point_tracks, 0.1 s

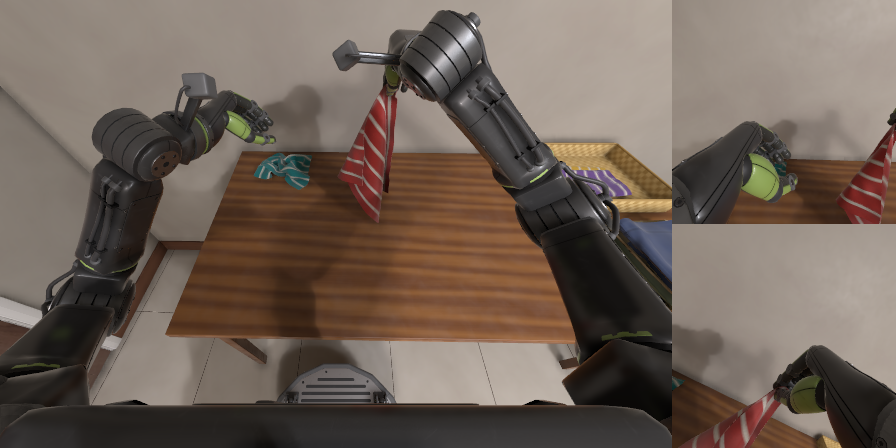R 105 -265 466, 0 9 100, 8 -99 9, 0, tips 15 41 125, 22 51 126, 4 50 126, -12 46 122, -28 49 109. L -132 -180 465, 60 7 79, 28 91 -30, 22, tips 15 -29 124, 21 -65 125, 4 -66 125, -13 -66 122, -28 -67 109. Base. Head 0 52. Camera 1353, 0 -61 -79
0: (408.0, 30.4, 0.347)
1: (389.2, 90.4, 0.465)
2: (389.8, 80.6, 0.467)
3: (0.015, 0.041, 0.125)
4: (0.022, 0.051, 0.126)
5: (0.004, 0.050, 0.126)
6: (-0.012, 0.046, 0.122)
7: (-0.028, 0.049, 0.109)
10: (201.1, 99.9, 0.369)
11: (268.4, 138.3, 0.459)
12: (264.0, 121.0, 0.471)
13: (0.015, -0.029, 0.124)
14: (0.021, -0.065, 0.125)
15: (0.004, -0.066, 0.125)
16: (-0.013, -0.066, 0.122)
17: (-0.028, -0.067, 0.109)
base: (0.000, 0.000, 0.000)
head: (0.000, 0.906)

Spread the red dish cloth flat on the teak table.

0: (405.6, 31.5, 0.350)
1: (392.4, 88.2, 0.469)
2: (393.0, 78.2, 0.470)
3: (0.017, 0.059, 0.118)
4: (0.020, 0.039, 0.121)
5: (0.004, 0.044, 0.123)
10: (206.7, 110.9, 0.380)
11: (272.7, 144.2, 0.468)
12: (267.5, 127.3, 0.481)
13: (0.015, -0.029, 0.125)
14: (0.020, -0.065, 0.125)
15: (0.004, -0.065, 0.125)
17: (-0.028, -0.068, 0.109)
head: (0.002, 0.905)
